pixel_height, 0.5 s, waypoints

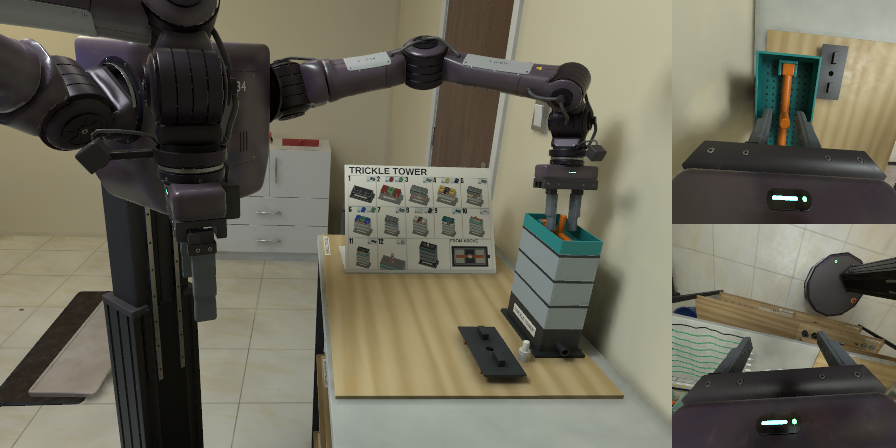R -138 250 484, 0 100 0, -38 0 92, 94. L 475 321 958, 1 98 -22, -100 0 -6, 34. Base. Camera 584, 2 34 94, 100 -5 0

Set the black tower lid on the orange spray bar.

R196285334500500500500 L558203315497500500500 B500500500
